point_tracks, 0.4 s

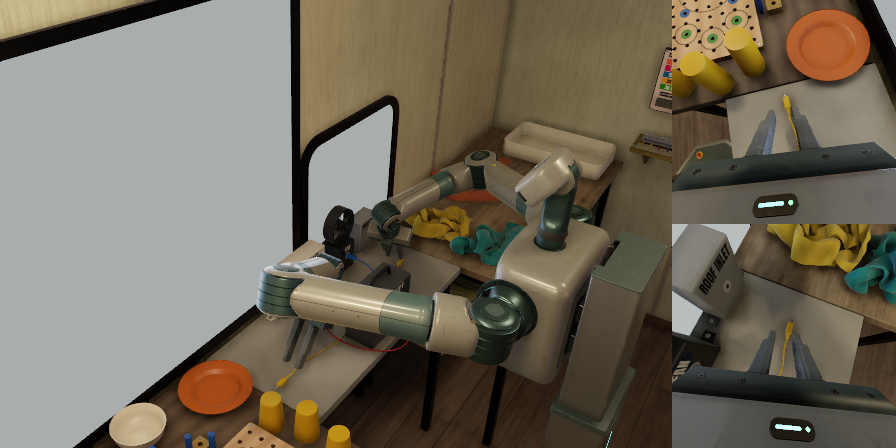R 190 95 2255, 17 46 87, 93 22 -30, 32. L -111 357 1823, -34 93 11, -77 -35 54, 32. Base. Camera 1336, 3 -85 -53
0: (389.9, 235.7, 2.151)
1: (386.2, 250.6, 2.263)
2: (401.4, 254.2, 2.247)
10: (307.9, 317.4, 1.810)
11: (285.1, 355.1, 1.837)
12: (299.7, 364.1, 1.810)
base: (0.000, 0.000, 0.000)

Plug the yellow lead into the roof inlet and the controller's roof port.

0: (391.6, 238.0, 2.165)
1: (389.5, 252.8, 2.277)
2: (404.2, 257.1, 2.258)
10: (301.3, 321.6, 1.817)
11: (279.0, 359.9, 1.841)
12: (294.3, 368.3, 1.816)
